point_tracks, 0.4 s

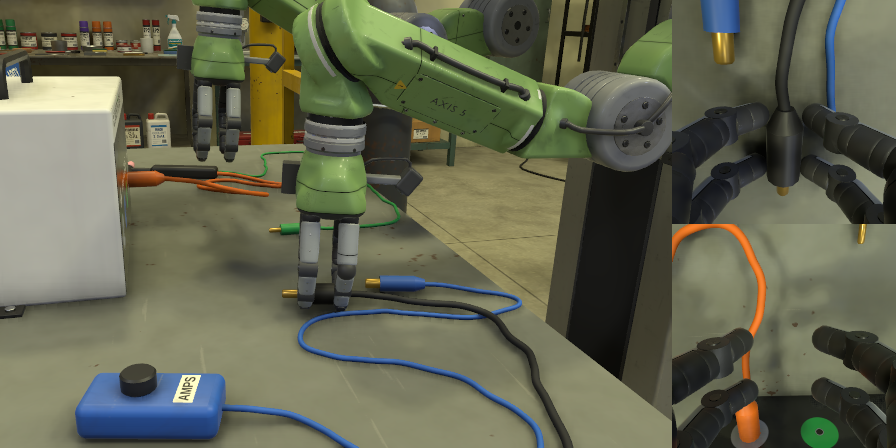R -170 -107 885, -10 95 29, 28 31 -91, 35, tips 18 -26 147, 18 25 146, -18 25 146, -18 -25 147. L -14 68 669, -8 95 31, 5 32 -95, 19, tips 19 18 146, 18 -17 147, -18 -18 147, -18 18 147. Base. Camera 293, 3 -95 -31
0: (216.8, 57.9, 0.850)
1: (211.0, 142.6, 0.910)
2: (215.1, 150.4, 0.860)
3: (0.018, -0.026, 0.147)
4: (0.018, 0.025, 0.146)
5: (-0.018, 0.025, 0.146)
6: (-0.018, -0.025, 0.147)
10: (330.4, 177.5, 0.631)
11: (322.4, 295.9, 0.650)
12: (321.1, 280.4, 0.687)
13: (0.019, 0.018, 0.146)
14: (0.018, -0.017, 0.147)
15: (-0.018, -0.018, 0.147)
16: (-0.018, 0.018, 0.147)
base: (0.000, 0.000, 0.000)

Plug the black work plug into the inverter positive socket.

0: (216.6, 57.6, 0.850)
1: (210.9, 142.4, 0.910)
2: (215.1, 150.2, 0.860)
5: (-0.018, 0.026, 0.146)
10: (330.4, 177.3, 0.631)
11: (322.1, 291.8, 0.659)
12: (321.5, 283.9, 0.678)
13: (0.019, 0.012, 0.145)
14: (0.018, -0.008, 0.144)
15: (-0.018, -0.009, 0.144)
16: (-0.018, 0.009, 0.144)
